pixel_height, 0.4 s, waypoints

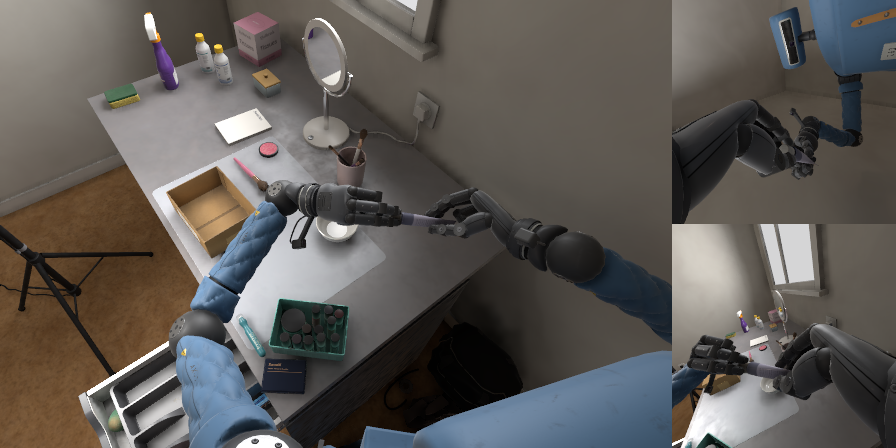R 191 555 400, -79 61 12, 4 -13 99, 7, tips 16 34 124, 25 59 125, 6 56 124, -13 42 58. L 109 551 404, 99 15 -3, -10 82 57, 10, tips 17 -31 124, 24 -58 125, 6 -58 125, -13 -42 58. Camera 847, 2 82 58, 100 -2 0

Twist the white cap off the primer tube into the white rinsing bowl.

R434220292500500500493t500507498i500496499m500496498r500500500 L389217296403485502490t501493498i500505499m500501500r500500500
